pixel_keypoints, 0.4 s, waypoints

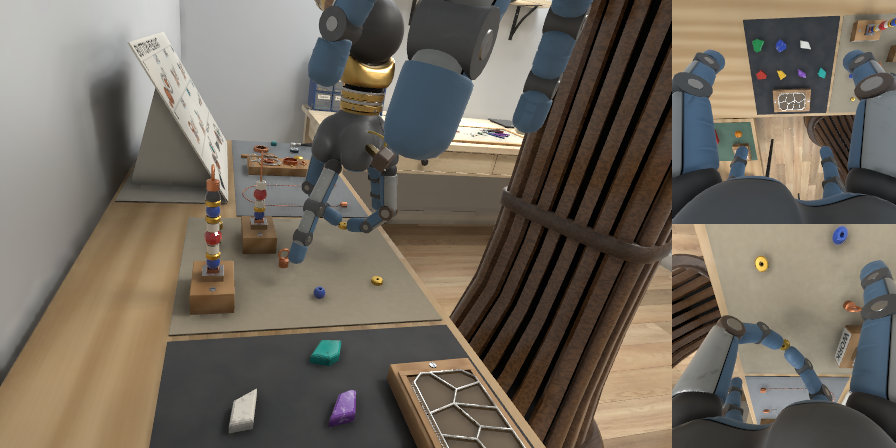R 12 4 657, -12 90 42, -86 -31 42, 11, tips 0 -15 162, 126 0 172, 0 15 162, -126 0 172. L 85 -59 217, -24 89 39, -82 -40 42, 195, tips 0 110 179, 110 0 179, 0 -110 179, -110 0 179. Camera 319, 12 -90 -42

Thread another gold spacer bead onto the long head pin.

R505301436501428444489423439t500502499i494500502m500496497r504500503 L778063500496254500890439500
